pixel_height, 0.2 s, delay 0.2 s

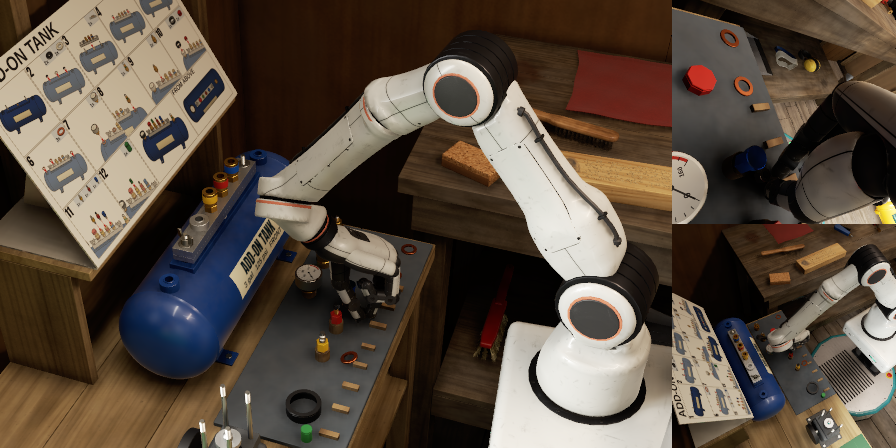R 58 1229 1288, 6 98 -17, 94 0 33, 0, tips 21 55 177, 23 77 178, 9 62 106, -14 57 94, -30 56 85. Base. Camera 1263, 0 63 78, 100 -1 0

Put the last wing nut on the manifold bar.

R364307038t501511496i502488495m500500494r500500496l500500496 B500500500
